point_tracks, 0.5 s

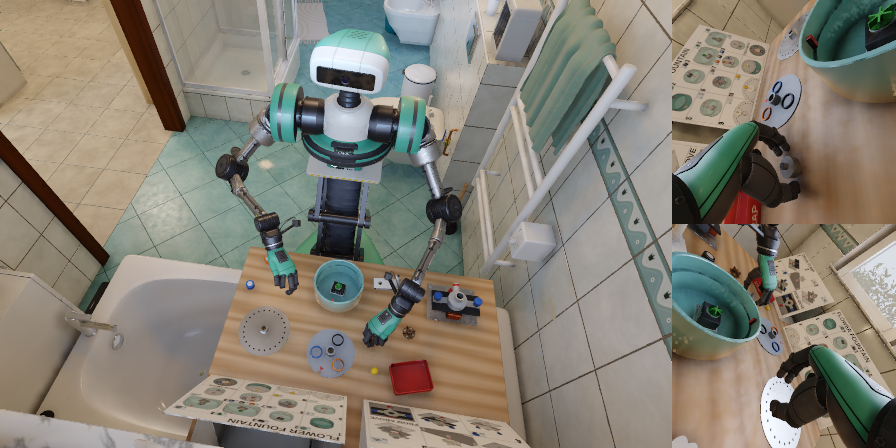R -164 202 1233, -12 82 56, 61 51 -61, 32, tips 15 23 125, 24 71 126, 6 71 126, -10 41 66, -21 40 59. L 139 370 1223, 8 75 66, 90 -34 28, 46, tips 15 -16 124, 23 -77 126, 6 -77 126, -10 -40 66, -21 -39 60. Base. Camera 1220, 3 -59 -81
0: (286.7, 256.3, 1.165)
1: (280.9, 279.5, 1.248)
2: (289.4, 289.2, 1.217)
3: (0.015, 0.023, 0.125)
4: (0.024, 0.071, 0.126)
5: (0.006, 0.071, 0.126)
6: (-0.010, 0.041, 0.066)
7: (-0.021, 0.040, 0.059)
10: (377.5, 314.7, 1.144)
11: (386.3, 332.2, 1.232)
12: (368.8, 340.6, 1.214)
13: (0.015, -0.016, 0.124)
14: (0.023, -0.077, 0.126)
15: (0.006, -0.077, 0.126)
16: (-0.010, -0.040, 0.066)
17: (-0.021, -0.039, 0.060)
base: (0.000, 0.000, 0.000)

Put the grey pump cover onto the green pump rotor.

0: (286.7, 256.3, 1.165)
1: (280.9, 279.5, 1.249)
2: (289.3, 289.1, 1.217)
4: (0.024, 0.070, 0.126)
7: (-0.022, 0.040, 0.059)
10: (377.5, 314.8, 1.144)
11: (383.6, 333.4, 1.229)
12: (371.5, 339.3, 1.217)
13: (0.015, -0.025, 0.124)
14: (0.023, -0.064, 0.126)
15: (0.006, -0.065, 0.126)
16: (-0.010, -0.040, 0.065)
